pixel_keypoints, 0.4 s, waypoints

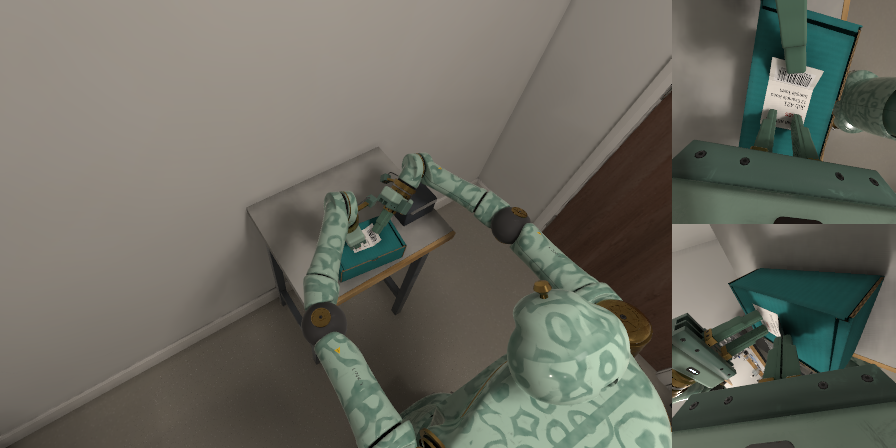R 120 14 1149, -52 83 20, 58 17 80, 0. L 53 47 1137, 21 42 88, 41 78 -47, 21. Base. Camera 1076, 3 -53 -85

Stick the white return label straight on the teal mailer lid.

R563454501539505504541507498 L510497501522534499513513502 B500500500
